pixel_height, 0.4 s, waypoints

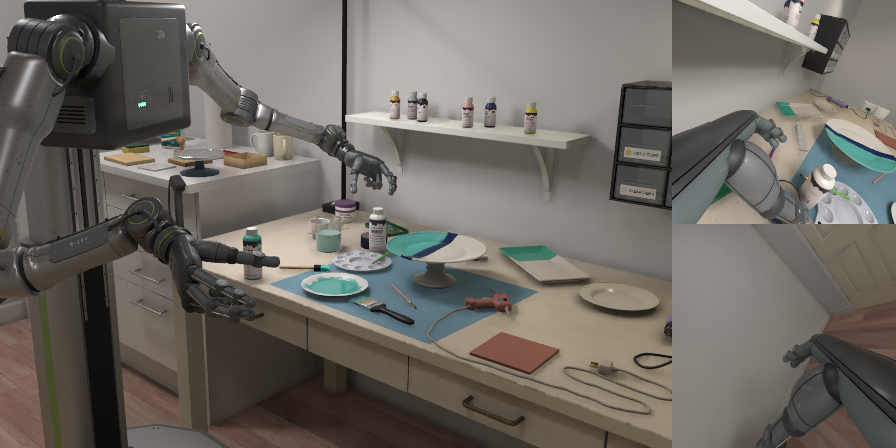R -115 378 1018, 97 20 -15, -19 18 -97, 114, tips 18 -13 147, 28 124 148, 8 125 149, -12 48 79, -26 46 71. L 117 507 2206, 7 65 -75, -99 -1 -11, 98, tips 18 3 148, 28 -113 149, 8 -114 149, -12 -48 79, -26 -47 71. Camera 682, 0 27 96, 100 0 0

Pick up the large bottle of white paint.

R258282303500500500500t500500500i500500500m500500500r500500501l500501500 L372202135494502498499t500500499i500500500m500499500r500500500l500500500
